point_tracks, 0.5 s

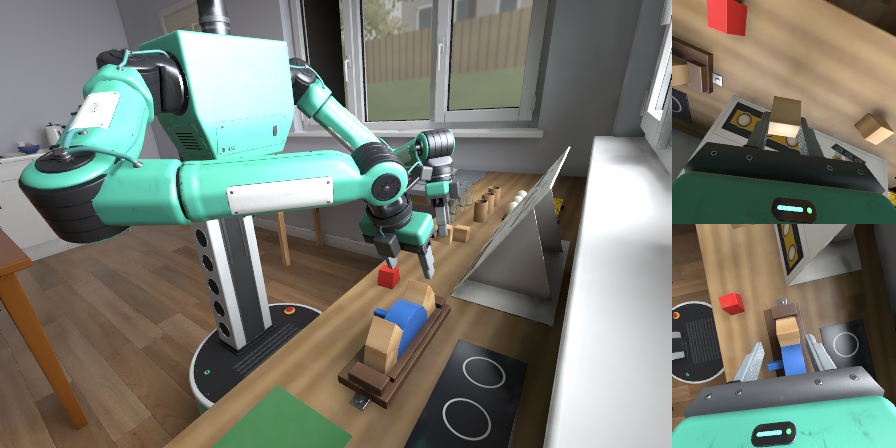R 132 75 572, 36 70 61, 76 15 -63, 62. L 272 12 797, 17 97 16, 45 -22 87, 39. Base. Camera 430, -8 -93 -37
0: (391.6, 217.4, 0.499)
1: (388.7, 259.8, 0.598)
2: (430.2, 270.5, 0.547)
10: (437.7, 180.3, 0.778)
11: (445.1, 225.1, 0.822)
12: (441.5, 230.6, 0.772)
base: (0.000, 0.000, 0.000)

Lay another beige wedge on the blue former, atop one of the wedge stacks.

0: (352.0, 199.3, 0.517)
1: (370.1, 239.5, 0.615)
2: (405.1, 244.7, 0.553)
10: (436.1, 170.8, 0.737)
11: (427.3, 221.5, 0.759)
12: (427.6, 222.1, 0.740)
